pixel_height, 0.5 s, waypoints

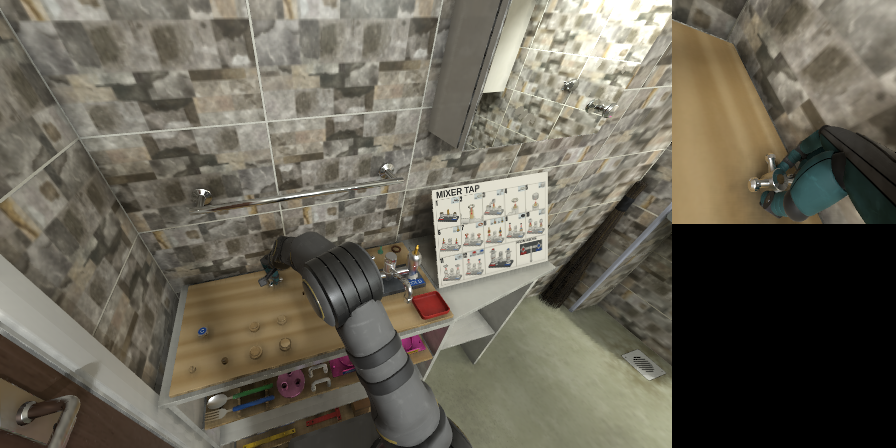R -192 636 526, 0 100 0, -66 0 75, 13, tips 13 22 104, 13 57 105, 5 37 62. Camera 668, 0 63 78, 100 0 0

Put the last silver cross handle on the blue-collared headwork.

R272277032500500500487t501511498i501486497m500500498
